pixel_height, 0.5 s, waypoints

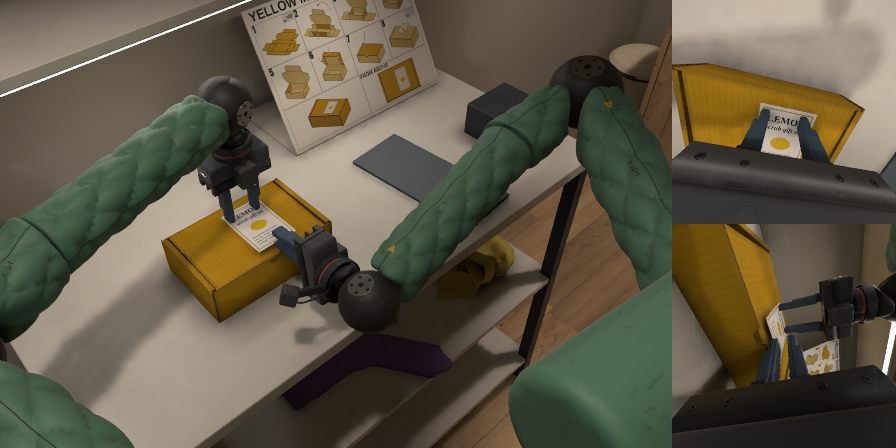R -110 746 745, -64 14 75, -9 -99 10, 12. L -185 753 829, 0 100 1, 76 0 65, 40. Camera 841, -2 69 72, 100 3 0

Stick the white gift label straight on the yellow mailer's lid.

R317207131490500492514 L247210093499500500501
